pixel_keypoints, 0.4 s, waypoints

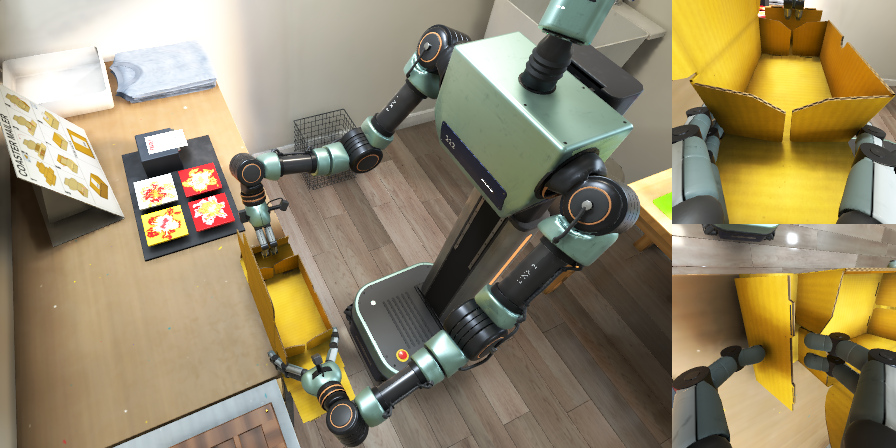R -186 71 1126, 13 87 48, 40 40 -82, 38, tips 0 -28 130, 12 28 131, -12 28 130. L -80 294 1017, -44 -44 78, 89 -32 32, 126, tips 0 85 140, 12 -77 144, -12 -76 146. Base. Camera 1028, 7 -57 -82

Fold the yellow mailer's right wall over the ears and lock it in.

R424496515426532532433556535t500500500i500500500m500500500 L487732503493660503438697502t500489505i500504502m500514505 B500500500
